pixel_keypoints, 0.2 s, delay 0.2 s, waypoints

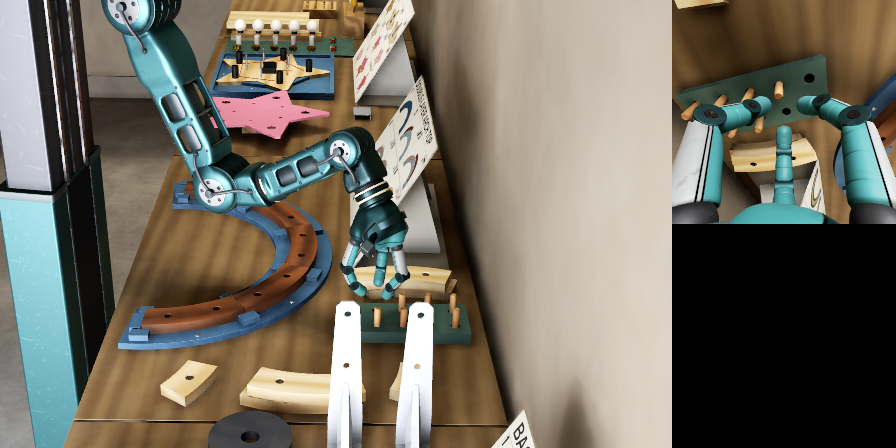R 68 105 1662, -3 89 46, -72 -34 60, 32, tips 0 -24 152, 21 12 152, -21 12 152. Base. Camera 1788, 2 -89 -45

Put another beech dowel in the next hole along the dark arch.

R544513501551614501530598499t500500500i500500500m500500500 B500500500
